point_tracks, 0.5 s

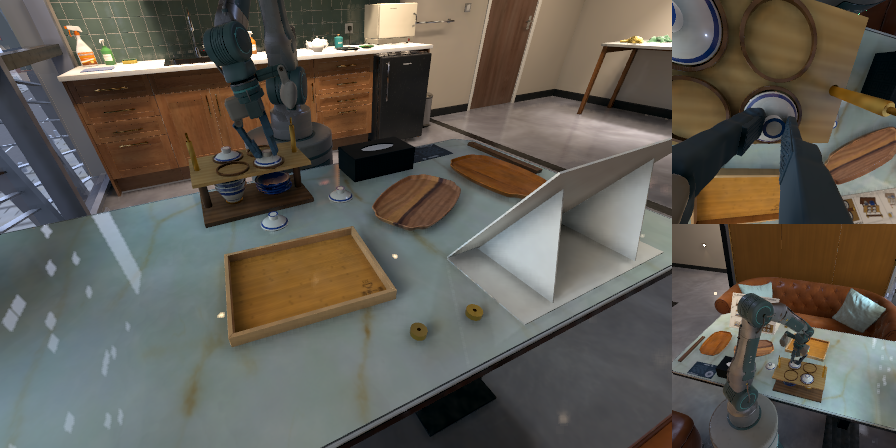R -169 -193 805, 24 77 59, 93 -35 7, 24. Base. Camera 1187, -3 -83 -56
0: (251.8, 103.4, 0.734)
1: (262.3, 152.0, 0.804)
2: (278.2, 146.3, 0.807)
base: (0.000, 0.000, 0.000)

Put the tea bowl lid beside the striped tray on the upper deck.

0: (252.1, 104.8, 0.736)
1: (260.0, 153.9, 0.806)
2: (281.0, 146.5, 0.810)
